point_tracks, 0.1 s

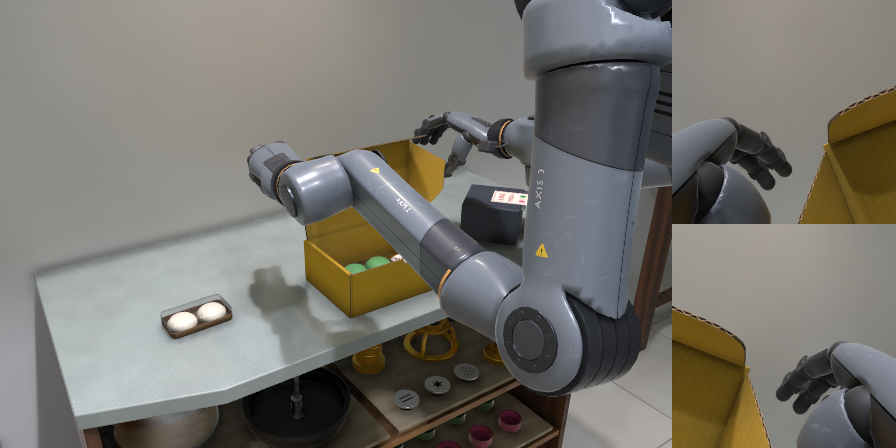R 173 -124 1087, -54 51 67, -30 -86 41, 66, tips 17 5 124, 27 88 125, 6 88 124, -16 89 121. L -86 -58 951, -9 38 92, 53 80 -28, 66, tips 17 -5 124, 27 -88 125, 6 -88 125, -13 -40 67. Base. Camera 522, -2 -91 -41
0: (475.7, 113.4, 1.007)
1: (438.6, 174.7, 1.070)
2: (421.2, 136.2, 1.105)
3: (0.017, 0.005, 0.124)
4: (0.027, 0.088, 0.125)
5: (0.006, 0.088, 0.124)
6: (-0.016, 0.089, 0.121)
10: (281.8, 149.2, 0.841)
11: (295.1, 208.0, 0.939)
12: (267.8, 165.5, 0.963)
13: (0.017, -0.005, 0.124)
14: (0.027, -0.088, 0.125)
15: (0.006, -0.088, 0.125)
16: (-0.013, -0.040, 0.067)
base: (0.000, 0.000, 0.000)

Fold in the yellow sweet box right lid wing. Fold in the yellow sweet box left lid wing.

0: (468.6, 111.8, 0.997)
1: (433.9, 176.2, 1.055)
2: (412.6, 138.5, 1.091)
3: (0.018, 0.005, 0.124)
6: (-0.017, 0.088, 0.121)
10: (292.5, 144.0, 0.847)
11: (307.0, 205.5, 0.941)
12: (281.9, 162.9, 0.971)
13: (0.018, -0.005, 0.124)
14: (0.027, -0.088, 0.124)
